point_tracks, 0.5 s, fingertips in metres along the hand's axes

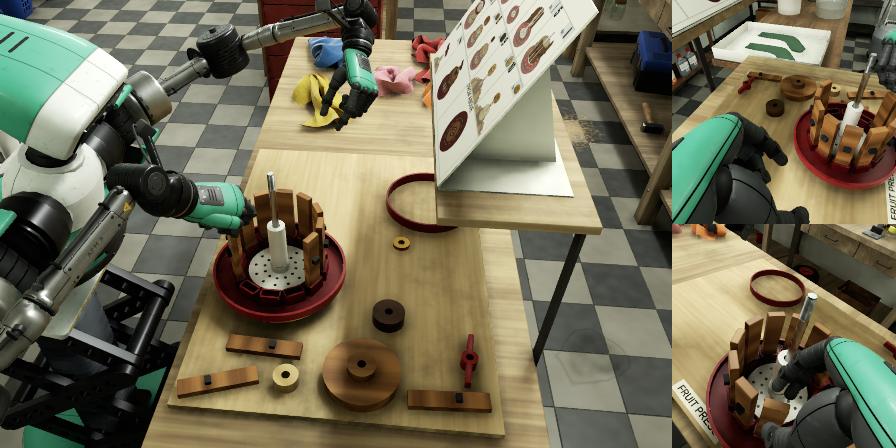R -191 -5 958, -13 44 89, 95 -21 24, 30, tips 15 24 125, 23 69 126, 6 69 125, -10 40 62, -21 39 56. L -7 -212 1131, -50 80 32, -49 -57 66, 28, tips 15 -17 124, 15 -77 126, 6 -43 74, -10 -40 66, -22 -39 60. Base. Camera 826, -1 -75 -66
0: (216.8, 184.8, 0.851)
1: (206.1, 223.3, 0.952)
2: (235.7, 217.1, 0.963)
3 thumb: (0.015, 0.024, 0.125)
4 index: (0.023, 0.069, 0.126)
5 middle: (0.006, 0.069, 0.125)
6 ring: (-0.010, 0.040, 0.062)
7 little: (-0.021, 0.039, 0.056)
10: (362.7, 61.7, 1.093)
11: (325.6, 110.5, 1.147)
12: (337.3, 121.3, 1.116)
13 thumb: (0.015, -0.017, 0.124)
14 index: (0.015, -0.077, 0.126)
15 middle: (0.006, -0.043, 0.074)
16 ring: (-0.010, -0.040, 0.066)
17 little: (-0.022, -0.039, 0.060)
base: (0.000, 0.000, 0.000)

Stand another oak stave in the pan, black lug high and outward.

0: (213.3, 186.4, 0.849)
1: (202.2, 224.4, 0.950)
2: (231.9, 218.7, 0.962)
6 ring: (-0.010, 0.040, 0.065)
7 little: (-0.021, 0.039, 0.059)
10: (362.6, 61.5, 1.092)
11: (325.5, 110.3, 1.147)
12: (337.2, 121.1, 1.115)
15 middle: (0.007, -0.043, 0.074)
17 little: (-0.021, -0.040, 0.059)
